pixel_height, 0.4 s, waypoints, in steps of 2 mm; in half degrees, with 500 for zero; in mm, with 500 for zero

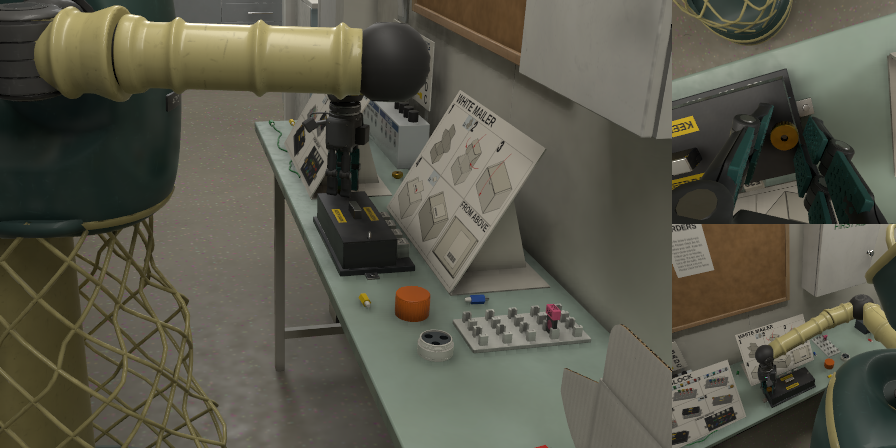R 28 593 1648, 0 100 0, 34 0 94, 34. Camera 1532, 1 38 92, 100 -2 0

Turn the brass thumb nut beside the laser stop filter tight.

R342183469500406500500
